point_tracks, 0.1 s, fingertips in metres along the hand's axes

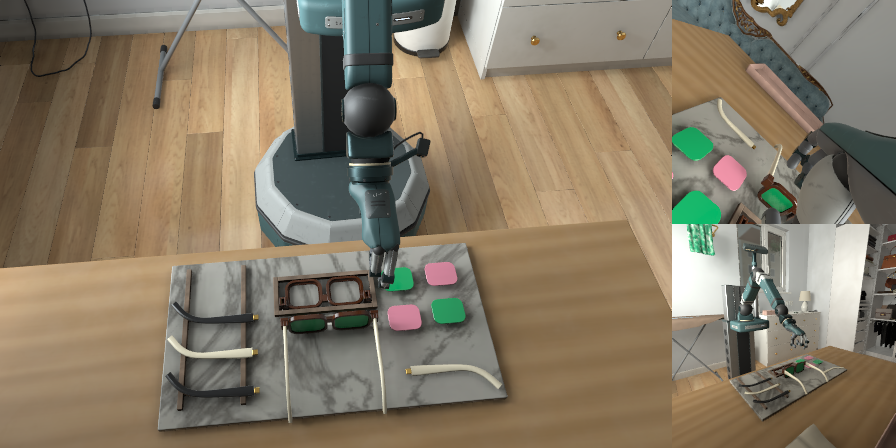R 66 65 856, -2 70 72, 8 72 -69, 33, tips 16 14 110, 15 80 110, 6 44 74. Base. Camera 846, 0 -58 -81
0: (384.5, 209.3, 0.770)
1: (375.8, 252.4, 0.874)
2: (380.3, 279.2, 0.837)
3 thumb: (0.016, 0.014, 0.110)
4 index: (0.015, 0.080, 0.110)
5 middle: (0.006, 0.044, 0.074)
base: (0.000, 0.000, 0.000)

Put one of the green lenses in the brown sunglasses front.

0: (402.6, 217.2, 0.799)
1: (390.5, 249.7, 0.910)
2: (396.7, 277.7, 0.878)
3 thumb: (0.016, 0.013, 0.110)
5 middle: (0.006, 0.043, 0.074)
